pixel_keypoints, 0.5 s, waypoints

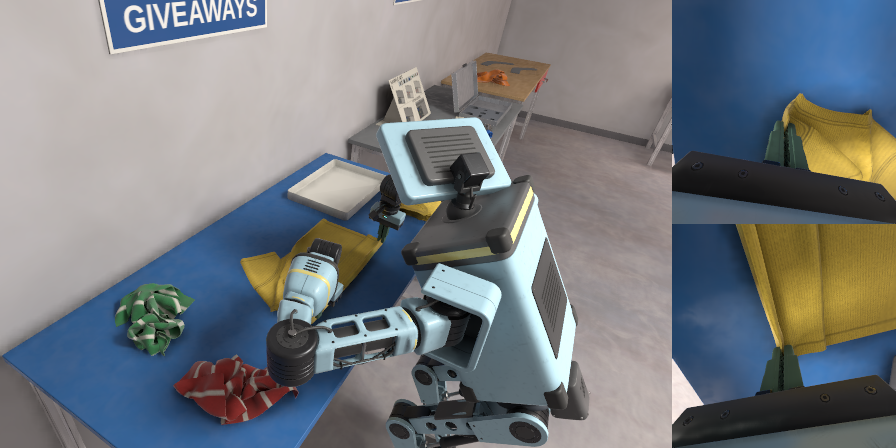R 161 50 1507, -13 80 58, -86 -38 34, 3. L -54 245 1184, -13 81 57, -86 -38 34, 3. Base. Camera 1694, 8 -83 -56

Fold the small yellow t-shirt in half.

R554480497554526494550524492 L488586496487636490492639491 B500500500
